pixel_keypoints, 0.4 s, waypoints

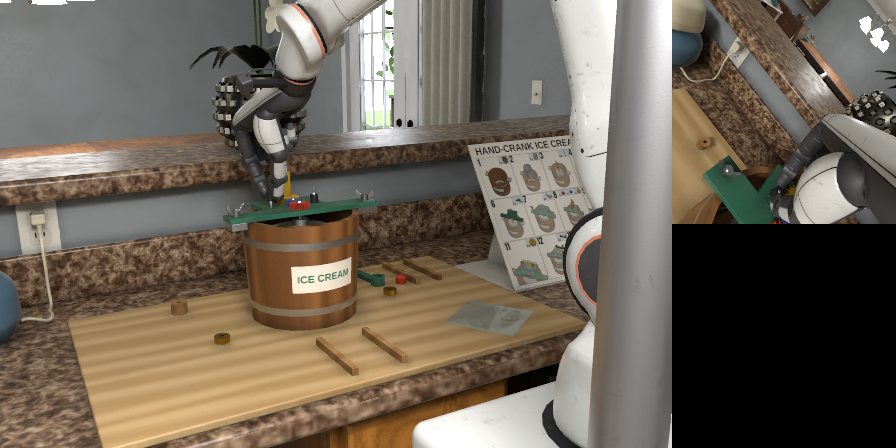R -112 -61 1113, 11 92 38, -65 -22 73, 0, tips 19 52 176, 23 82 178, 9 63 92, -15 60 82, -31 58 74. Base. Camera 430, -3 -97 -24

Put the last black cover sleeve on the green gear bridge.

R423351503t501504499i500496499m500500500r500500500l501500500 B500500500
